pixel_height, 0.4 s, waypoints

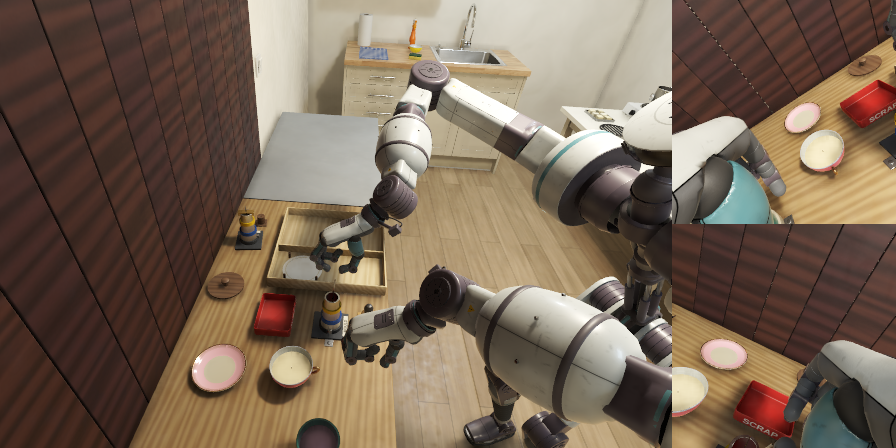R 26 711 717, -10 98 -17, -99 -9 6, 8, tips 24 38 133, 26 78 135, 9 55 93. L 98 699 454, 0 100 0, 100 0 -4, 27, tips 21 -25 153, 22 -91 155, 9 -54 92. Camera 900, 3 61 79, 100 -4 0

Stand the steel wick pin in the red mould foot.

R332284146493500503501t500500500i500500500m500500500 L368358201500500500499t500500500i500500500m500499500
